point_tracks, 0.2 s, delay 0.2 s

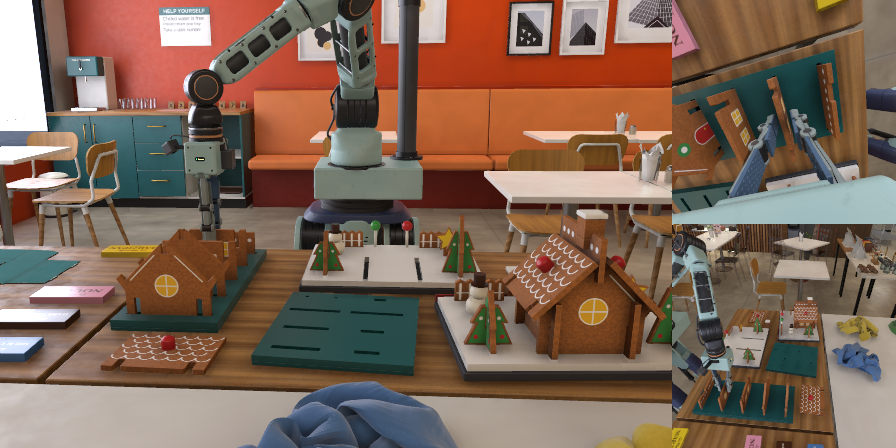R -245 17 1184, 1 97 24, 8 -24 97, 25. Base. Camera 382, -1 -97 -24
0: (207.4, 171.4, 1.155)
1: (207.7, 234.5, 1.162)
2: (214.0, 228.8, 1.205)
base: (0.000, 0.000, 0.000)

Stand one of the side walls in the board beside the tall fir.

0: (207.4, 171.4, 1.155)
1: (209.5, 232.9, 1.174)
2: (212.3, 230.4, 1.193)
